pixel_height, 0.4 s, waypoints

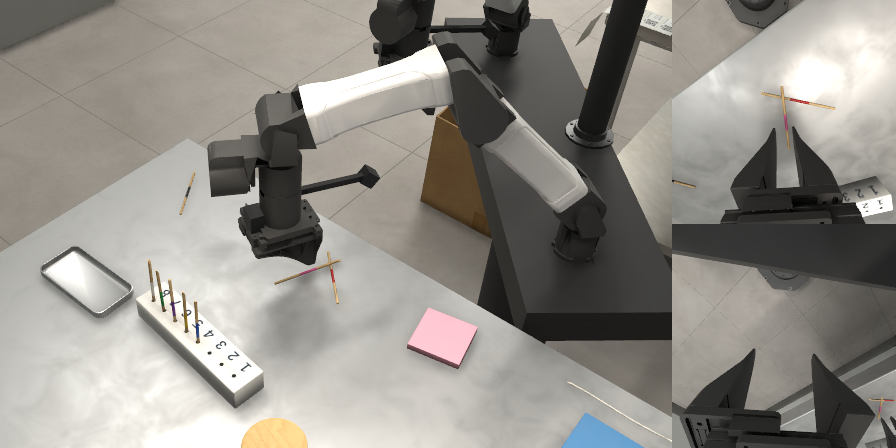R 185 778 1173, -4 100 0, 9 0 -100, 75. L -11 844 849, -1 100 0, 44 0 -90, 22. Camera 885, 2 68 73, 100 -4 0

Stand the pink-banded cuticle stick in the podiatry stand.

R426095106 L308268012499498499499
